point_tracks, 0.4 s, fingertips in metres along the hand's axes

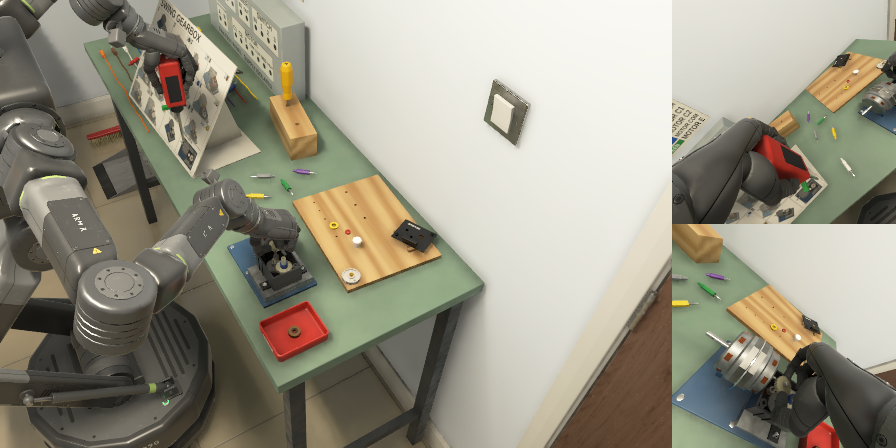R -121 52 1213, -2 69 72, 86 -35 36, 10, tips 17 29 107, 18 63 108, 6 45 63, -10 42 56, -22 42 51. L -339 -289 1244, -3 69 73, -93 24 -26, 36, tips 15 -19 124, 21 -70 125, 4 -70 125, -13 -68 121, -27 -67 109. Base. Camera 992, 3 -69 -72
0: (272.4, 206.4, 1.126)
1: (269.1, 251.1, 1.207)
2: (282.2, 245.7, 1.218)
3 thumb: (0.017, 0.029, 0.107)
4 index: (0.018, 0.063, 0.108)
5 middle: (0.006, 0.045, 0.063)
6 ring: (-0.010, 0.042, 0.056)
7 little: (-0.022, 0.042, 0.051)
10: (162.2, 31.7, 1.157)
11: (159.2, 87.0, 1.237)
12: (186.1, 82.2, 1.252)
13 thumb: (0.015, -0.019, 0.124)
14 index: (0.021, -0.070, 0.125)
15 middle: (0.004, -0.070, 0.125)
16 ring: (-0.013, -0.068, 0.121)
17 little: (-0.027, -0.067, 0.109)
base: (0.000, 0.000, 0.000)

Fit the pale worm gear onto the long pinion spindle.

0: (272.7, 210.6, 1.134)
1: (271.4, 253.8, 1.217)
2: (280.2, 250.2, 1.224)
3 thumb: (0.017, 0.034, 0.105)
4 index: (0.019, 0.056, 0.106)
5 middle: (0.006, 0.045, 0.062)
7 little: (-0.021, 0.041, 0.052)
10: (162.1, 31.2, 1.156)
11: (162.8, 85.9, 1.238)
12: (182.4, 82.4, 1.249)
13 thumb: (0.017, -0.058, 0.111)
14 index: (0.020, -0.049, 0.118)
15 middle: (0.005, -0.058, 0.121)
16 ring: (-0.012, -0.062, 0.120)
